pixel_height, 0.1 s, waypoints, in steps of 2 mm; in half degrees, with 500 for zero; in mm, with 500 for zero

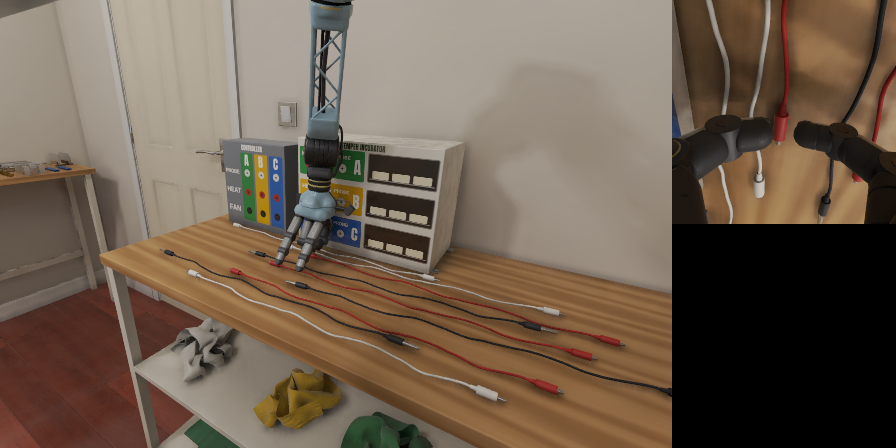R -49 376 842, -6 100 2, -45 -1 -89, 15, tips 0 -21 158, 30 125 157, 0 18 160, -30 125 157. Camera 1222, 1 33 94, 100 -3 0

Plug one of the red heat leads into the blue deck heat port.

R314257411500499500499t500500500i500500500m500500500r500500500
